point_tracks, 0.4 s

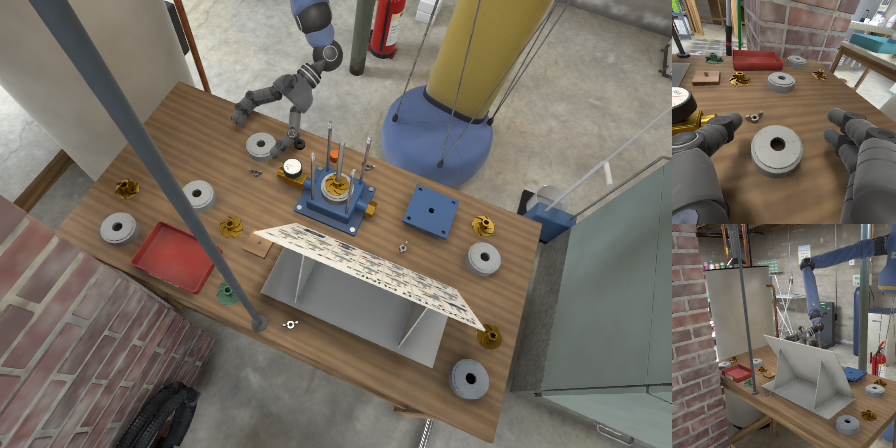R -200 -235 1007, -68 73 7, -71 -68 16, 112, tips 0 -68 177, 15 67 178, -15 67 178. Base. Camera 900, 6 -41 -91
0: (288.7, 96.9, 0.999)
1: (274.9, 148.5, 0.996)
2: (240.1, 115.6, 1.018)
3: (0.000, -0.068, 0.177)
4: (0.015, 0.067, 0.178)
5: (-0.015, 0.067, 0.178)
base: (0.000, 0.000, 0.000)

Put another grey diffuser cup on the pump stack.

0: (290.3, 107.4, 1.036)
1: (277.5, 157.3, 1.033)
2: (243.5, 125.7, 1.055)
